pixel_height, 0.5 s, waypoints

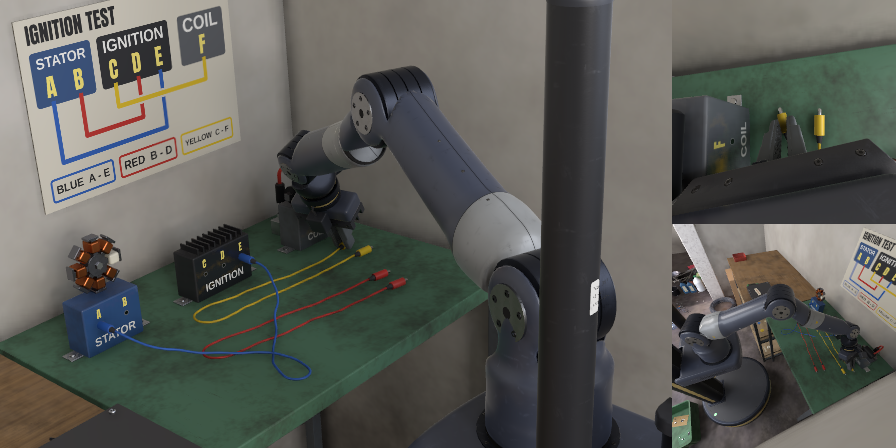R -28 757 1703, 24 86 44, 87 1 -50, 11. Base. Camera 774, -2 39 92, 100 5 0

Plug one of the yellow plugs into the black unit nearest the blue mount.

R323226059500470500489 B500500500
